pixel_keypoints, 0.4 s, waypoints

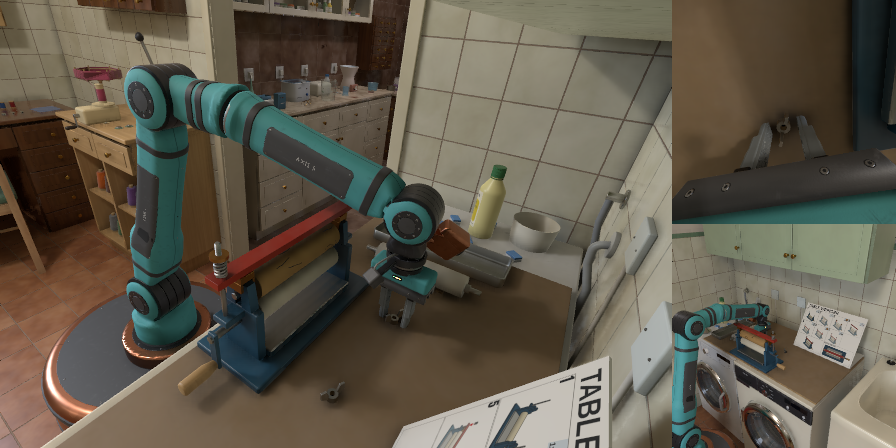R 114 177 683, -6 87 49, -81 -33 48, 36. Base. Camera 510, 7 -87 -49

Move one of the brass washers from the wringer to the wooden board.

R569520450572611453545592455 B500500500
